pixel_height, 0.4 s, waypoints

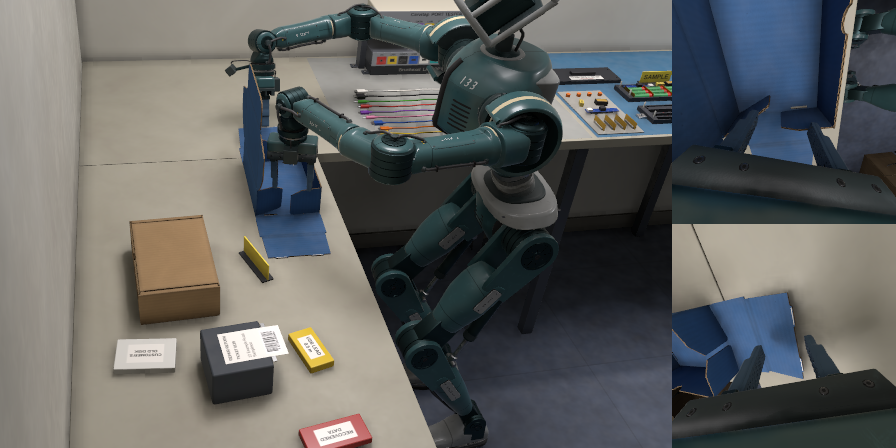R -109 1057 1930, 7 95 -31, -22 32 92, 56. L -16 1023 1572, 4 100 -2, 100 -4 -9, 69. Base. Camera 1105, 5 58 81, 100 -8 0

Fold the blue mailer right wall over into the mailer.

R262119047501500500500 L291190060500501497501 B500500500
